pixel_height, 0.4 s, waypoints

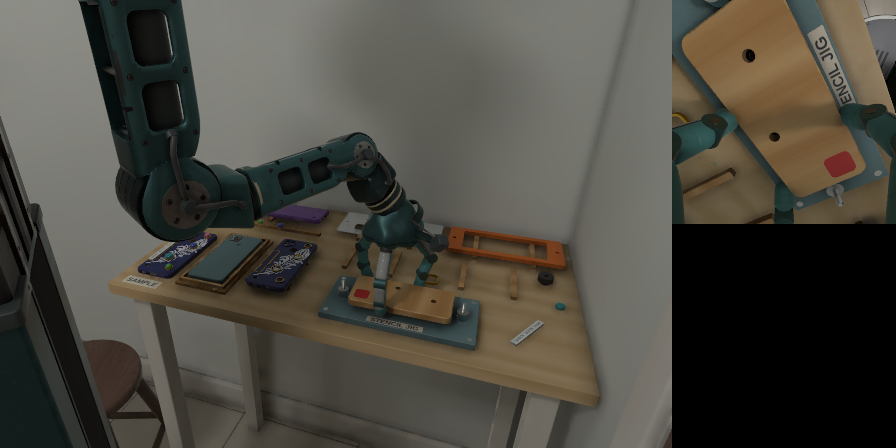R 90 447 644, 1 100 0, -98 1 -19, 91, tips 0 -51 152, 52 30 152, -44 25 152. Base. Camera 483, 0 46 89, 100 0 0

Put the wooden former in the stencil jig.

R388288029500500500485t500506499i483491499m509495499 B500500500
